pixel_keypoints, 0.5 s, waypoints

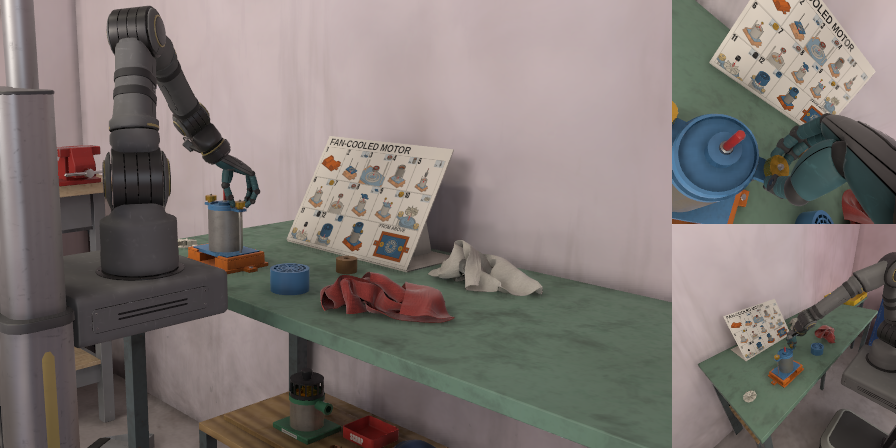R -215 -48 1801, -1 98 20, 92 -7 38, 16, tips 12 25 104, 21 54 105, 6 54 105. Base. Camera 463, 1 -98 -20

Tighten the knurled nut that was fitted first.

R403385500398466502408466497t507527488i497487495m499486493 B500500500
